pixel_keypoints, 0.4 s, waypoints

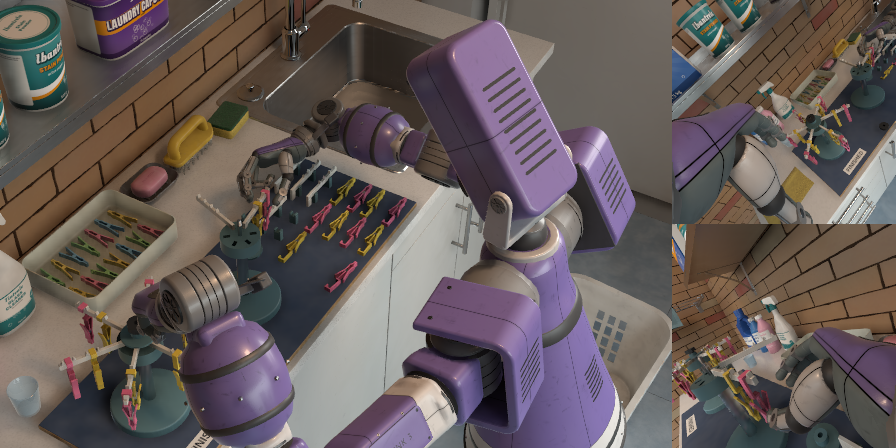R -140 -53 1999, -15 93 -34, -98 -18 -7, 36, tips 14 21 124, 23 72 126, 6 72 125, -10 40 66. L -205 156 1340, -1 73 68, 62 54 -57, 90, tips 15 6 124, 23 -99 125, 6 -99 125, -10 -40 66. Base. Camera 1477, 1 -73 -68

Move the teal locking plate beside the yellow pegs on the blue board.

R422377482433471508408469503t500500500i500500500m500500500r500500500 L333583500366720499319640501t500500500i500500500m500500501r500500500 B500500500
